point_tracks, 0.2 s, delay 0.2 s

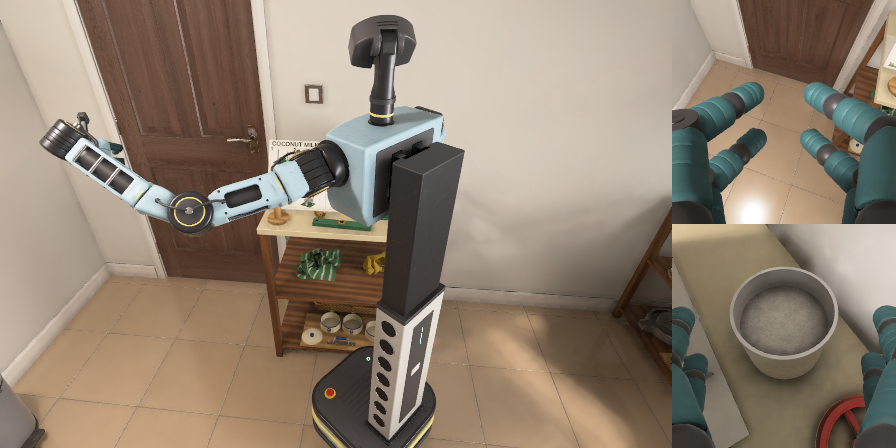R 104 -285 1837, -66 21 72, 59 -45 67, 112, tips 19 -66 131, 19 66 131, -19 66 131, -19 -66 131. L -613 -173 1033, -18 1 98, 98 -13 18, 25, tips 19 20 131, 19 -21 131, -19 -21 131, -19 20 131. Base. Camera 907, 0 -83 -56
0: (375.6, 154.6, 1.750)
1: (349.2, 168.0, 1.792)
2: (364.4, 158.4, 1.881)
3: (0.019, -0.066, 0.131)
4: (0.019, 0.066, 0.131)
5: (-0.019, 0.066, 0.131)
6: (-0.019, -0.066, 0.131)
10: (85.5, 149.2, 0.915)
11: (115.1, 157.4, 1.037)
12: (97.0, 159.0, 1.029)
13: (0.019, 0.020, 0.131)
14: (0.019, -0.021, 0.131)
15: (-0.019, -0.021, 0.131)
16: (-0.019, 0.020, 0.131)
base: (0.000, 0.000, 0.000)

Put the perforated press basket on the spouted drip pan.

0: (368.8, 160.9, 1.789)
1: (343.1, 173.7, 1.832)
2: (358.5, 164.0, 1.920)
10: (85.4, 149.2, 0.916)
11: (114.9, 157.4, 1.038)
12: (97.0, 159.0, 1.030)
13: (0.019, 0.021, 0.131)
16: (-0.019, 0.021, 0.131)
